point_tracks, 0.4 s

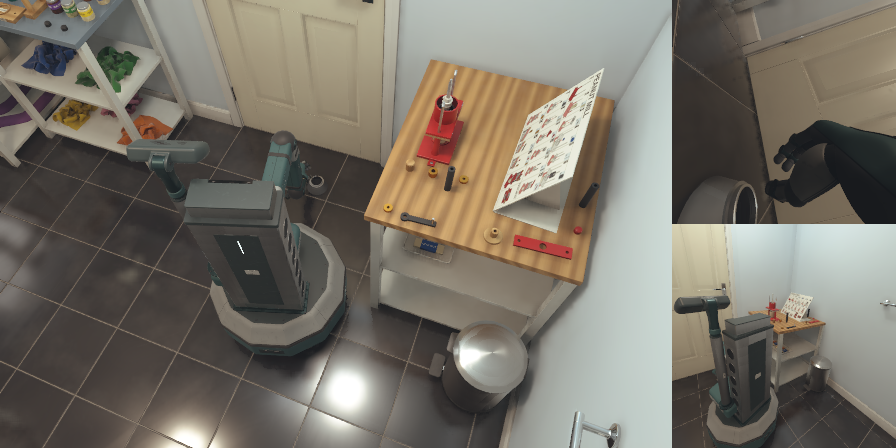R -131 -250 2506, 45 0 89, -29 -95 14, 23, tips 15 28 125, 24 66 125, 6 66 125. Base. Camera 2125, -6 -51 -86
0: (295.3, 169.4, 2.399)
1: (309.3, 175.8, 2.503)
2: (306.7, 167.5, 2.509)
3: (0.015, 0.028, 0.125)
4: (0.024, 0.066, 0.125)
5: (0.006, 0.066, 0.125)
base: (0.000, 0.000, 0.000)

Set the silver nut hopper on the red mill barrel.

0: (302.4, 166.5, 2.392)
1: (311.6, 175.1, 2.504)
2: (311.3, 166.4, 2.508)
5: (0.006, 0.067, 0.126)
